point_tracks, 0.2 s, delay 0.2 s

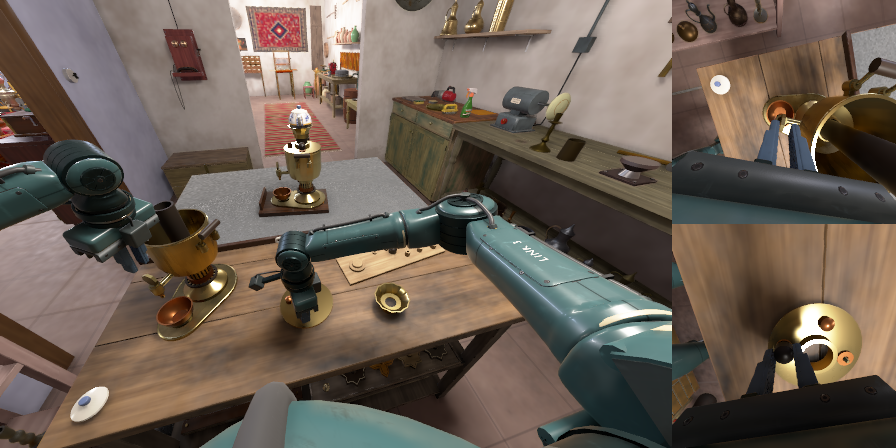R -79 216 550, 0 79 61, -39 -56 73, 25. L -396 75 443, -24 73 64, 21 -61 77, 15. Base. Head -14 38. Camera 551, 0 -79 -62
0: (297.7, 279.8, 0.477)
1: (305.4, 318.8, 0.534)
2: (300.1, 303.3, 0.567)
10: (110.6, 215.4, 0.366)
11: (142.4, 254.6, 0.456)
12: (126.6, 267.5, 0.430)
base: (0.000, 0.000, 0.000)
head: (-0.240, 0.664)

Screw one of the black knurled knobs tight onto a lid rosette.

0: (297.5, 279.2, 0.474)
1: (307.5, 320.6, 0.527)
2: (297.8, 301.0, 0.568)
10: (110.7, 215.3, 0.366)
11: (142.4, 254.5, 0.457)
12: (126.7, 267.5, 0.430)
